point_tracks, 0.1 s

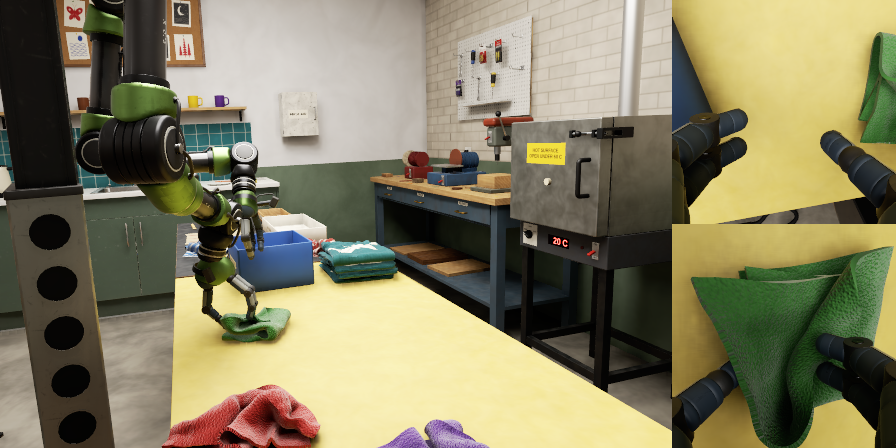R -223 209 1131, 41 90 14, 91 -39 -13, 46, tips 0 -32 145, 12 31 147, -12 31 147. L -212 65 1289, 14 97 20, -4 20 -98, 53, tips 0 36 146, 12 -34 147, -12 -34 147. Base. Camera 1227, -4 -98 -17
0: (212.3, 268.5, 1.115)
1: (223.1, 321.2, 1.136)
2: (249.0, 310.3, 1.127)
3: (0.000, -0.032, 0.145)
4: (0.012, 0.031, 0.147)
5: (-0.012, 0.031, 0.147)
10: (244.3, 202.5, 1.265)
11: (249.6, 251.9, 1.253)
12: (255.3, 244.8, 1.324)
13: (0.000, 0.036, 0.146)
14: (0.012, -0.034, 0.147)
15: (-0.012, -0.034, 0.147)
base: (0.000, 0.000, 0.000)

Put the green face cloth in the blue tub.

0: (210.3, 268.2, 1.115)
1: (221.0, 320.9, 1.136)
2: (247.1, 310.0, 1.127)
3: (0.000, -0.033, 0.146)
4: (0.012, 0.032, 0.147)
5: (-0.012, 0.031, 0.146)
14: (0.012, -0.034, 0.146)
15: (-0.012, -0.035, 0.147)
